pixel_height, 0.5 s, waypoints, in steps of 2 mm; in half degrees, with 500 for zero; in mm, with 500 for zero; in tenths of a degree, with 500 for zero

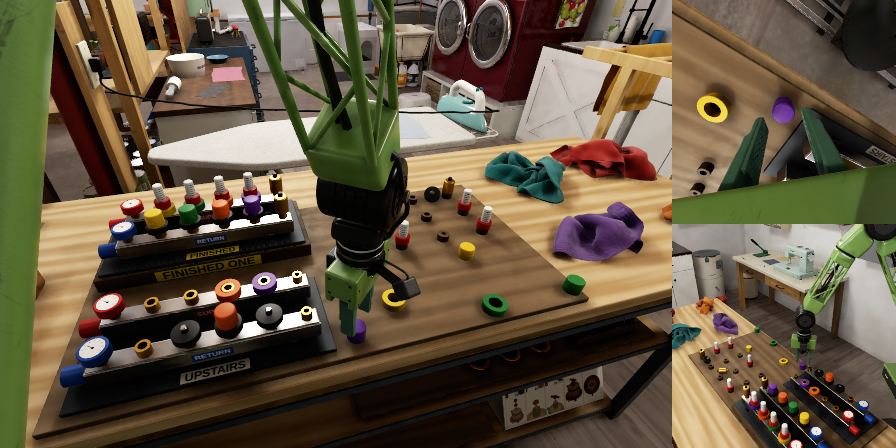R 30 452 366, 0 100 0, -50 0 -87, 44. Base. Camera 1367, 0 59 81, 100 0 0

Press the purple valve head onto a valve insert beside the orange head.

R355333439
